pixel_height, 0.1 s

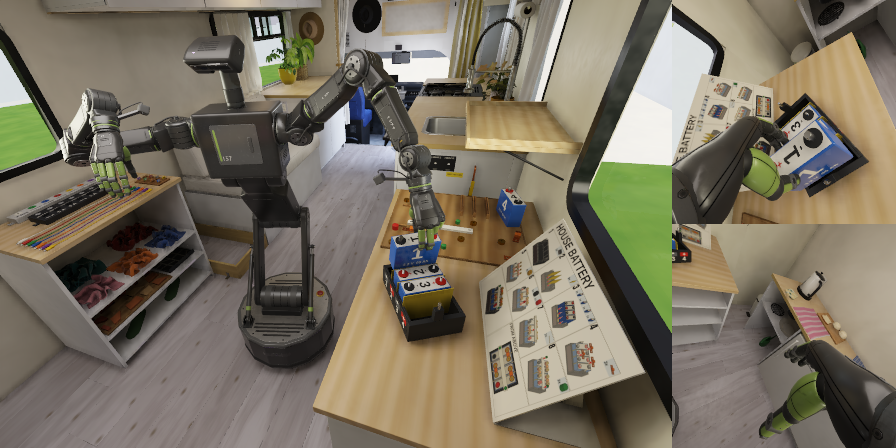R -603 344 771, -1 100 0, 32 0 -95, 96, tips 15 -12 123, 21 106 124, 4 106 125, -13 107 122, -28 104 102. L 202 524 680, 9 98 17, -13 -16 98, 41, tips 16 -18 124, 24 -75 126, 6 -74 125, -10 -43 56, -22 -42 51. Base. Camera 726, -4 56 83, 100 7 0

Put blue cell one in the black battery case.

R129182382 L418236200491500498485t504450478i497527492m499524491r500501500l501501501 B500500500
